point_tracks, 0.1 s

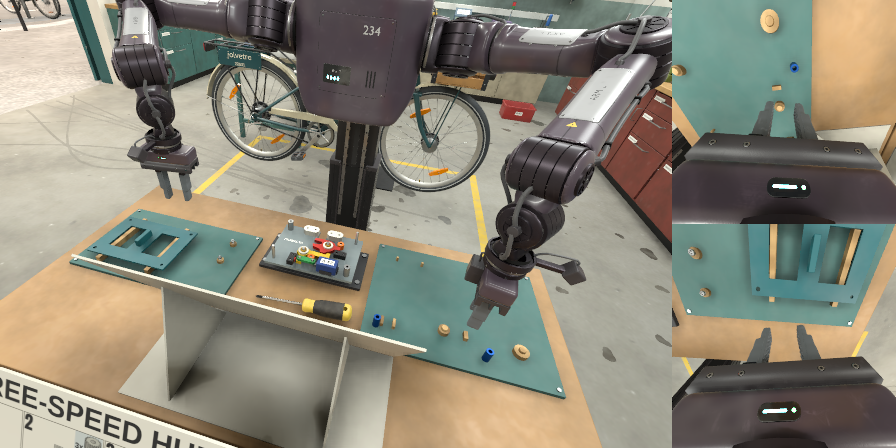R -381 -73 782, -8 79 61, -99 -12 1, 36. L 249 159 575, -9 78 61, -44 52 -73, 29. Base. Camera 548, 8 -79 -61
0: (165.3, 146.5, 0.708)
1: (188.6, 194.2, 0.781)
2: (165.7, 191.5, 0.782)
10: (502.6, 264.9, 0.502)
11: (473.6, 322.9, 0.557)
12: (477.0, 302.9, 0.593)
base: (0.000, 0.000, 0.000)

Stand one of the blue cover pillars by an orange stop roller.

0: (165.5, 146.6, 0.708)
1: (188.8, 194.2, 0.782)
2: (165.8, 191.5, 0.782)
10: (526.8, 281.9, 0.488)
11: (494.2, 339.4, 0.544)
12: (497.0, 318.1, 0.579)
